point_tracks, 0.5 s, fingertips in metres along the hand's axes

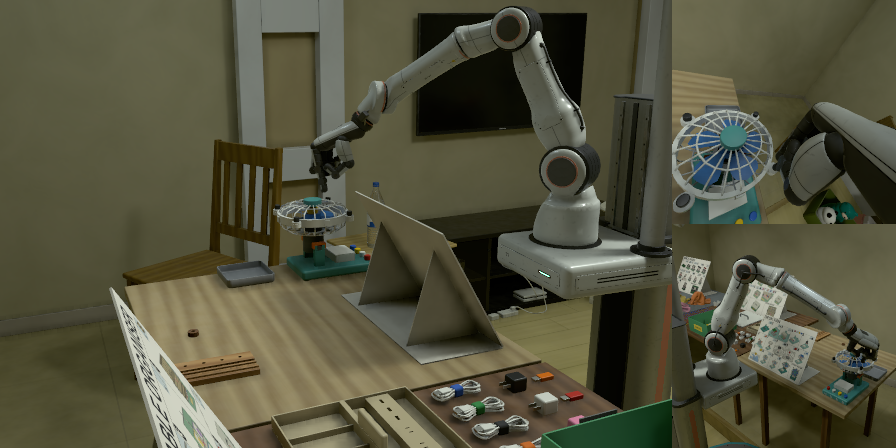R -26 -108 1994, -8 99 15, -94 -13 32, 0, tips 32 65 115, 24 73 178, 8 61 111, -14 57 94, -32 55 86. Base. Camera 631, -1 -97 -26
0: (329.3, 142.4, 1.976)
1: (329.2, 185.3, 1.991)
2: (322.6, 184.5, 1.997)
3 thumb: (0.032, 0.065, 0.115)
4 index: (0.024, 0.073, 0.178)
5 middle: (0.008, 0.061, 0.111)
6 ring: (-0.014, 0.057, 0.094)
7 little: (-0.032, 0.055, 0.086)
base: (0.000, 0.000, 0.000)

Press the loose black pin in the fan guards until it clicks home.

0: (327.0, 142.4, 1.976)
1: (330.1, 185.1, 1.996)
2: (323.4, 184.7, 2.002)
3 thumb: (0.029, 0.063, 0.114)
4 index: (0.024, 0.068, 0.177)
5 middle: (0.008, 0.062, 0.106)
7 little: (-0.032, 0.056, 0.085)
